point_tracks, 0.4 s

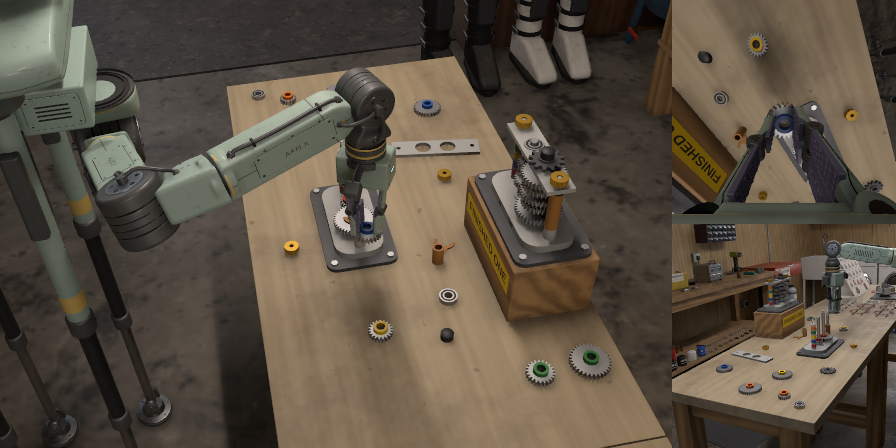R 53 -4 1348, 4 74 67, -95 -18 26, 22. Base. Camera 1054, -4 -74 -68
0: (365.1, 163.9, 1.267)
1: (378.6, 222.9, 1.342)
2: (354.4, 218.4, 1.353)
base: (0.000, 0.000, 0.000)

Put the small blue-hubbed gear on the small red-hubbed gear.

0: (356.7, 104.0, 1.256)
1: (368.1, 166.1, 1.333)
2: (349.5, 163.6, 1.340)
